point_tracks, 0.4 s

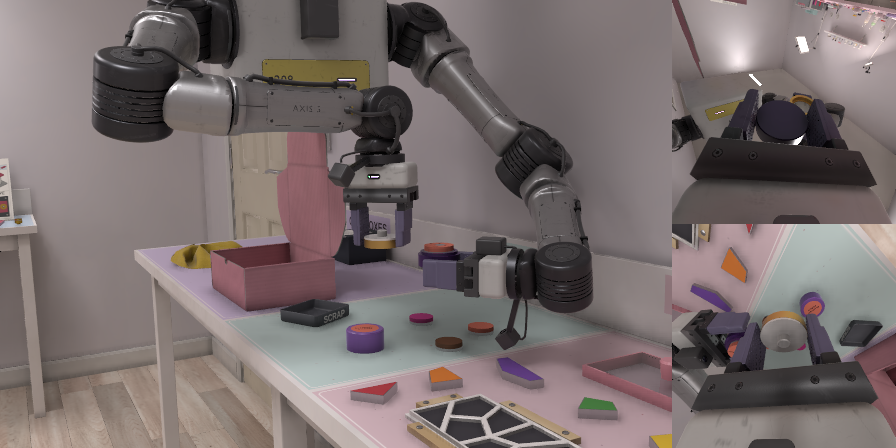R 66 17 1004, 4 99 13, -92 -2 40, 51. L 150 65 1017, -89 -3 46, -46 13 -88, 58. Base. Camera 1165, -3 -99 -13
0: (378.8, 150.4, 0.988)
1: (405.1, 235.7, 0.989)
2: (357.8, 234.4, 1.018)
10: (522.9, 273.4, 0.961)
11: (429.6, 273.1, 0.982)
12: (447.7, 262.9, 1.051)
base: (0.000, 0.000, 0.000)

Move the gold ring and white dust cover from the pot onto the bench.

0: (351.4, 209.9, 0.996)
1: (374.2, 294.3, 0.999)
2: (334.3, 291.7, 1.024)
10: (523.0, 273.3, 0.962)
11: (430.9, 272.2, 0.987)
12: (446.8, 263.3, 1.047)
